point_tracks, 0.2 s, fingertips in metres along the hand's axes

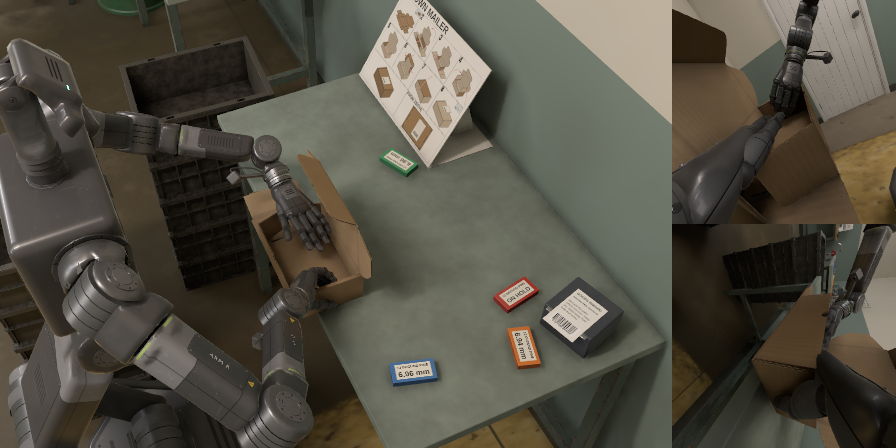R -16 167 1691, 70 28 66, -37 -65 67, 10, tips 14 38 126, 21 65 124, 4 61 124, -12 64 121, -27 66 109. L -97 41 1831, 13 90 42, -53 -30 79, 28, tips 55 -104 75, 27 -144 96, 4 -150 106, -17 -144 98, -40 -123 85. Base. Camera 1415, -3 -65 -76
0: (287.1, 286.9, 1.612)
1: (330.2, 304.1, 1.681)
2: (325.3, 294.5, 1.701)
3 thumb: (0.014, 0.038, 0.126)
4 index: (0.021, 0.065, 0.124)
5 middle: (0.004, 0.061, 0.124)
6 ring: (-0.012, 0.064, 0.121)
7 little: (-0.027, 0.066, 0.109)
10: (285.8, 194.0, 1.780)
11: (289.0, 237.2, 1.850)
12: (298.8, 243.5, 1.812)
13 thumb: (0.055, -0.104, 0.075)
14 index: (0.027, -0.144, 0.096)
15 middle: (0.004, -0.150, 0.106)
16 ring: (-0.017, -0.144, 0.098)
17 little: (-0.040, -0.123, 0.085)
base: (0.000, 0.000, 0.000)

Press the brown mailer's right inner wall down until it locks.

0: (287.7, 287.2, 1.613)
1: (330.0, 302.7, 1.685)
2: (326.7, 296.2, 1.699)
3 thumb: (0.017, 0.059, 0.118)
4 index: (0.021, 0.066, 0.124)
7 little: (-0.028, 0.066, 0.109)
10: (286.5, 198.0, 1.794)
11: (287.1, 241.9, 1.859)
12: (297.2, 248.0, 1.821)
13 thumb: (0.054, -0.104, 0.075)
15 middle: (0.004, -0.153, 0.102)
16 ring: (-0.017, -0.145, 0.098)
